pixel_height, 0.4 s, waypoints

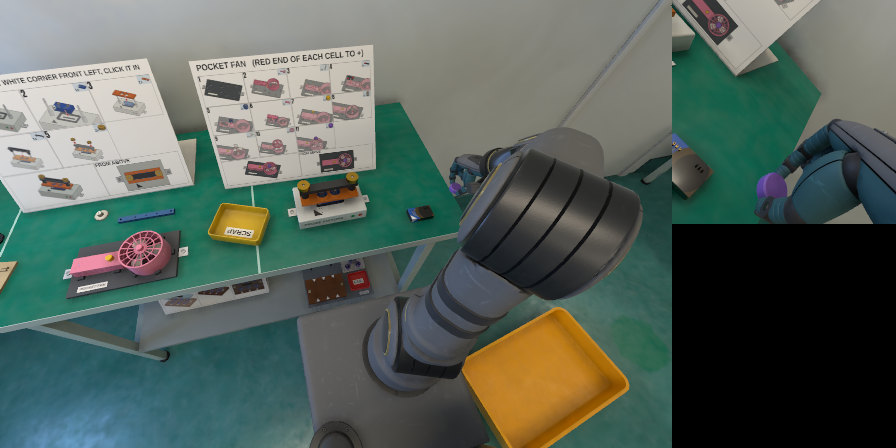R 281 511 429, 0 100 0, -23 0 97, 11, tips 13 23 105, 12 56 105, 6 37 54. Base. Camera 601, 0 84 54, 100 0 0

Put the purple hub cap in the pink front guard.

R404166155500483500489t501508498i501493498m500500500
